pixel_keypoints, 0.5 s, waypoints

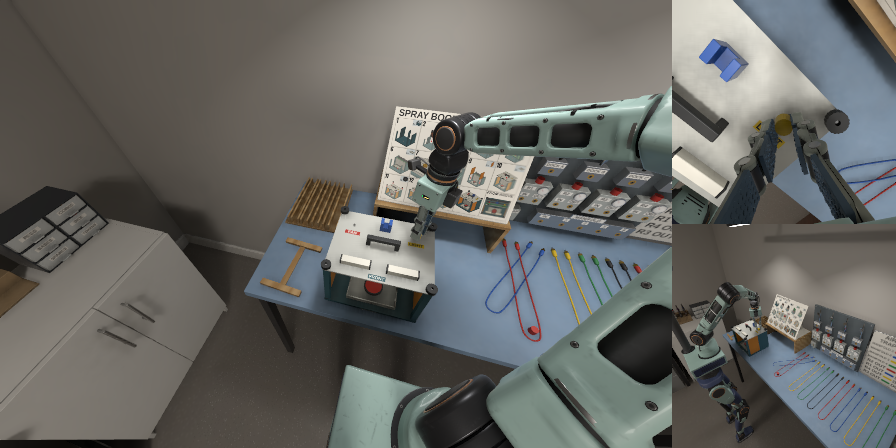R 229 18 665, 0 66 75, 71 -53 47, 19. Base. Head 15 49. Camera 732, 0 -66 -75

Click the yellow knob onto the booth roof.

R594463512579514517583508504 B500500500
